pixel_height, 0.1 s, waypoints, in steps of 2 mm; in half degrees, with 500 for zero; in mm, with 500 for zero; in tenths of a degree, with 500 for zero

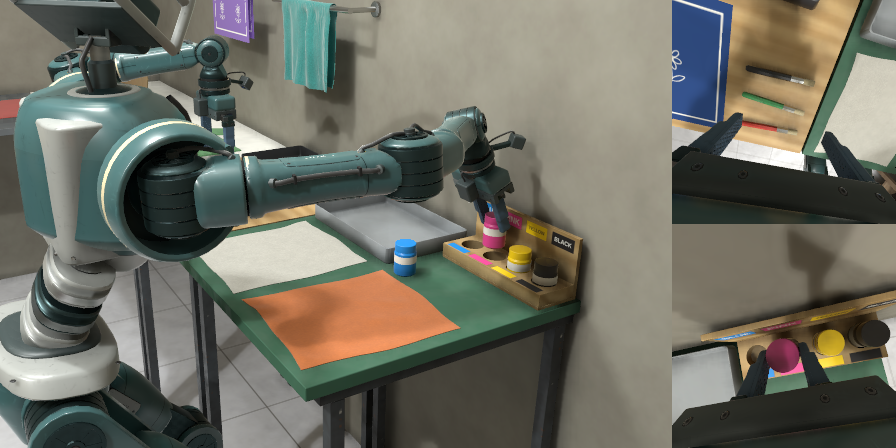R 296 486 1271, 36 91 21, 50 1 -87, 40. L -259 427 1561, 0 100 0, 52 0 -85, 110. Base. Camera 1387, 0 36 93, 100 0 0

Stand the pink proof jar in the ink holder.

R493221449501500499490 L217147480 B500500500
